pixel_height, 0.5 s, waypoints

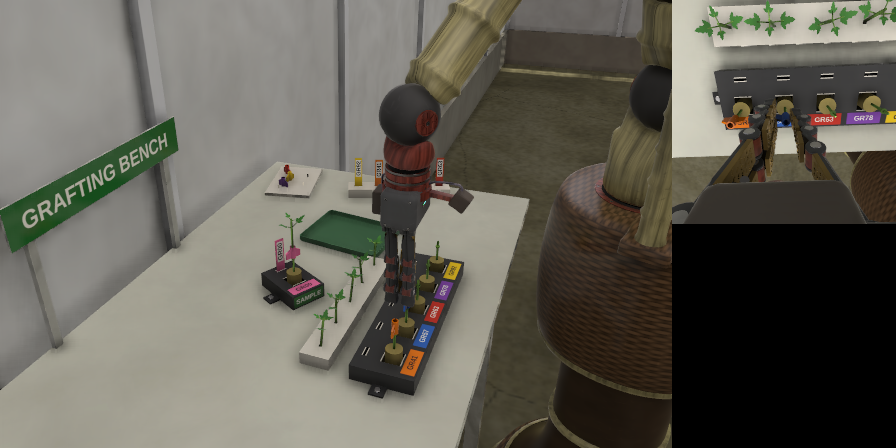R 96 557 818, 0 100 0, 37 0 93, 18. Base. Camera 669, -1 48 88, 100 1 0

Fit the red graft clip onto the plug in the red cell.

R389254141500492500501 B500500500
